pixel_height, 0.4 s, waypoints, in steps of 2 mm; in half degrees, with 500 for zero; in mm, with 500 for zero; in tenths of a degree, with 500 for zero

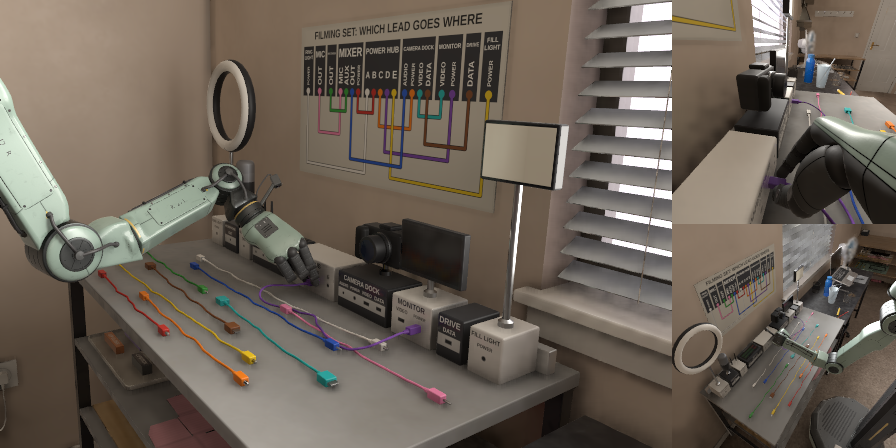R -45 373 1171, 47 84 26, 49 0 -87, 1, tips 17 42 148, 21 70 151, 8 54 76, -14 52 68. Base. Camera 1217, 1 22 98, 100 -3 0

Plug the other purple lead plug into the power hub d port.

R307274425500500500503t500497499i499504499m500500500r500500499
